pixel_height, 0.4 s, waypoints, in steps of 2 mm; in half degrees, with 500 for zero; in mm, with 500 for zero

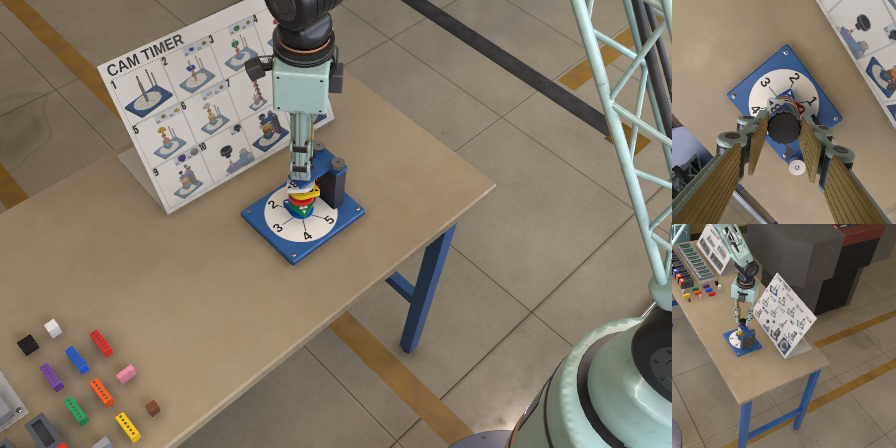R -15 891 800, 0 100 0, 6 0 100, 40. Camera 1860, 4 80 59, 100 -5 0

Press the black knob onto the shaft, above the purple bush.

R301156485500500500512
